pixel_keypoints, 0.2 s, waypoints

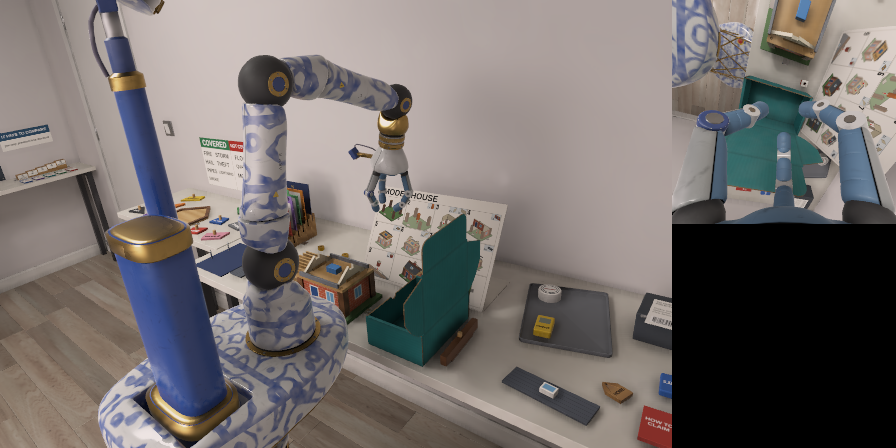R 122 -51 1144, -4 87 48, 80 -27 54, 41, tips 0 -29 146, 25 14 146, -24 14 146. Base. Camera 1548, -10 -92 -38

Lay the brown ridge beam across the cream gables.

R564384471551462466565448481t500500500i500500500m500500500 B500500500
